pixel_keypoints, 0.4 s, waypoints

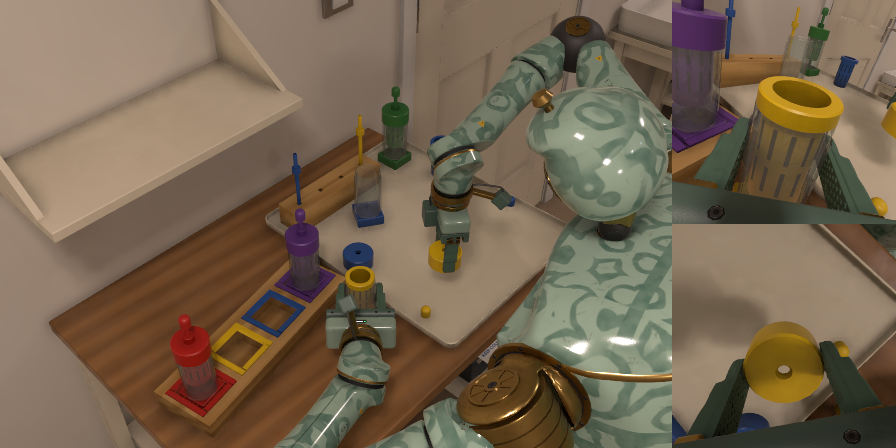R 195 51 1330, 2 75 66, 8 66 -75, 59. L 42 116 1284, 2 -55 83, 100 -2 -4, 54. Base. Camera 1017, -4 -75 -66

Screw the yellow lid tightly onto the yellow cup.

R578442445571505447578546450 L524669500542598500505599500
